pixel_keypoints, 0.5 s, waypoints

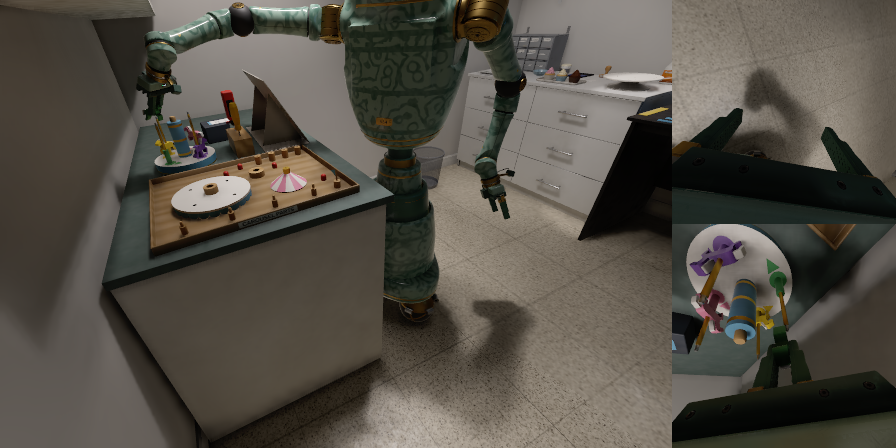R -609 -384 1033, -46 63 63, -33 54 -77, 16. L 664 -48 1243, 39 90 21, -12 27 -95, 110. Base. Camera 1233, -6 -83 -55

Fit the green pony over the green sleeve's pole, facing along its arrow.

R323291506323339501318342509 L654440500669487500656475500 B500500500
